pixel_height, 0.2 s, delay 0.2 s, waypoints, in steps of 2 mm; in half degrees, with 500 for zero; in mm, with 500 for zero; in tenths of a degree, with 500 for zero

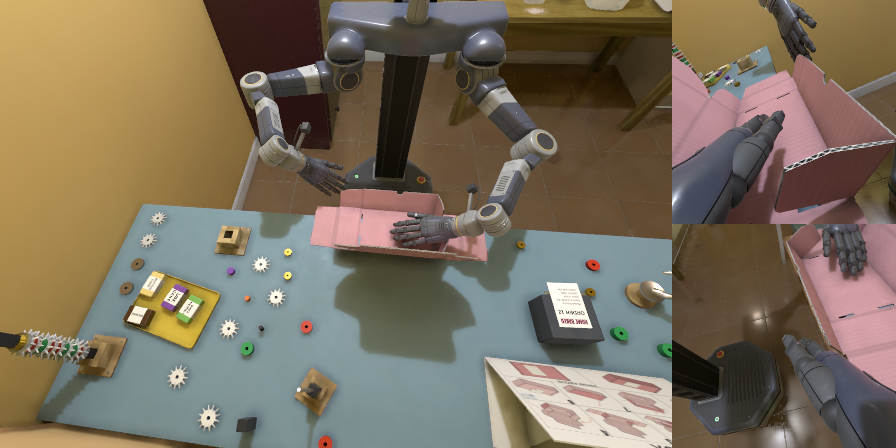R -92 817 689, 9 73 68, 78 38 -50, 31, tips 56 104 75, 27 144 97, 5 155 101, -17 145 98, -40 125 83. L 234 885 463, -13 96 25, 99 13 0, 30, tips 55 -104 74, 27 -144 97, 4 -154 102, -18 -145 97, -40 -122 85. Base. Camera 1641, -5 87 49, 100 6 0

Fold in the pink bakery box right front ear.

R324167412501501499499t500500500i500500500m500499501r500499500l500500499 L421229374500500498499t500500500i501500500m500500500r500501500 B500500500
